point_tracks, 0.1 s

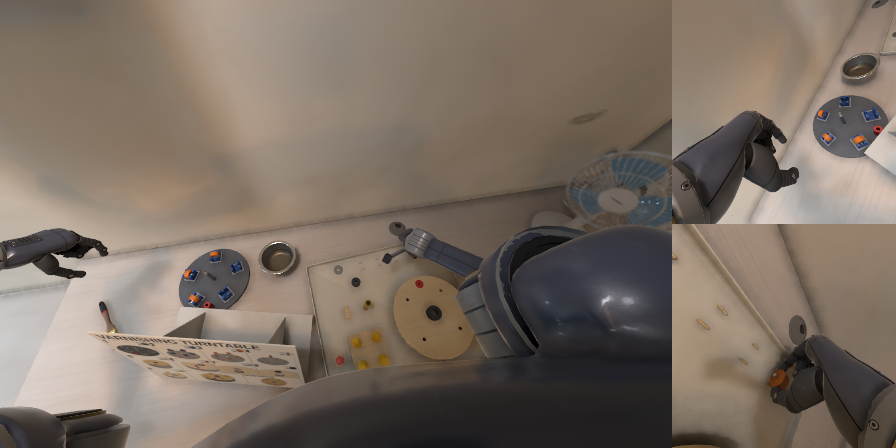R 282 102 839, 44 57 70, -24 -67 70, 15, tips 15 24 124, 16 65 125, 6 44 72, -10 40 64, -21 39 58. L -592 93 541, 0 55 84, -38 77 -51, 27, tips 15 -18 124, 15 -75 125, 6 -44 74, -10 -40 66, -21 -39 59. Base. Head -17 57. Camera 786, 0 -54 -84
0: (402.9, 233.1, 0.756)
1: (412.6, 253.8, 0.827)
2: (408.1, 246.7, 0.852)
3: (0.015, 0.024, 0.124)
4: (0.016, 0.065, 0.125)
5: (0.006, 0.044, 0.072)
6: (-0.010, 0.040, 0.064)
7: (-0.021, 0.039, 0.058)
10: (34.2, 236.8, 0.441)
11: (80.7, 269.9, 0.529)
12: (98.8, 253.3, 0.553)
13: (0.015, -0.018, 0.124)
14: (0.015, -0.075, 0.125)
15: (0.006, -0.044, 0.074)
16: (-0.010, -0.040, 0.066)
17: (-0.021, -0.039, 0.059)
base: (0.000, 0.000, 0.000)
head: (-0.305, 0.996)

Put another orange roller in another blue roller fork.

0: (403.2, 232.0, 0.750)
1: (412.0, 251.3, 0.827)
2: (409.3, 247.1, 0.841)
3: (0.016, 0.035, 0.122)
4: (0.017, 0.055, 0.123)
5: (0.006, 0.044, 0.069)
6: (-0.010, 0.040, 0.061)
7: (-0.020, 0.039, 0.056)
10: (34.2, 236.8, 0.441)
11: (80.7, 269.9, 0.529)
12: (98.7, 253.3, 0.553)
13: (0.015, -0.017, 0.124)
15: (0.006, -0.043, 0.074)
17: (-0.022, -0.039, 0.060)
